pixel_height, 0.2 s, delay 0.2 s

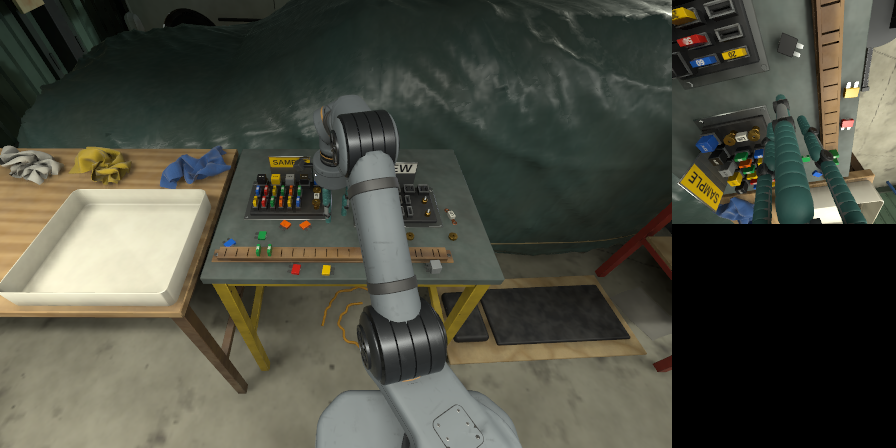R -7 668 634, 0 100 6, 50 5 -86, 44. Base. Head 0 49. Camera 756, 0 75 66, 100 0 0

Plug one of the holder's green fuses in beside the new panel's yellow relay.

R296226087496499499500 B500500500
